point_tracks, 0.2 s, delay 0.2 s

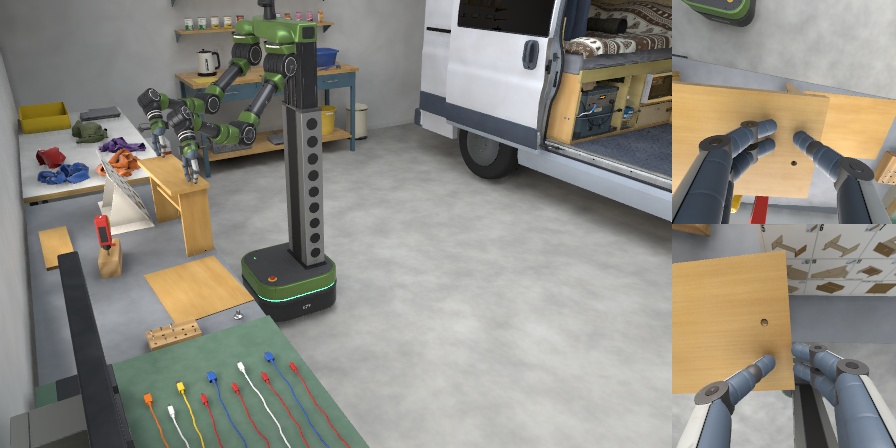R -766 -312 2364, 2 92 39, -57 -31 76, 18, tips 0 -18 146, 12 16 147, -12 17 147. L -550 -176 2075, 0 91 41, 56 34 -76, 18, tips 0 19 146, 12 -16 146, -12 -16 146. Base. Camera 1045, -1 -90 -43
0: (156.6, 124.8, 2.318)
1: (161.9, 152.9, 2.350)
2: (159.2, 151.1, 2.379)
3: (0.000, -0.018, 0.146)
4: (0.012, 0.016, 0.147)
5: (-0.012, 0.017, 0.147)
10: (188.7, 147.0, 2.026)
11: (194.0, 178.6, 2.060)
12: (190.5, 175.9, 2.089)
13: (0.000, 0.019, 0.146)
14: (0.012, -0.016, 0.146)
15: (-0.012, -0.016, 0.146)
base: (0.000, 0.000, 0.000)

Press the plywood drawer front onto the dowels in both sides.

0: (155.7, 124.8, 2.310)
1: (161.8, 153.2, 2.341)
2: (157.9, 150.1, 2.381)
3: (0.000, -0.034, 0.150)
4: (0.012, 0.017, 0.147)
10: (187.5, 146.8, 2.021)
11: (193.4, 178.5, 2.056)
12: (189.4, 175.3, 2.088)
13: (0.000, 0.016, 0.146)
14: (0.012, -0.025, 0.150)
15: (-0.012, -0.023, 0.148)
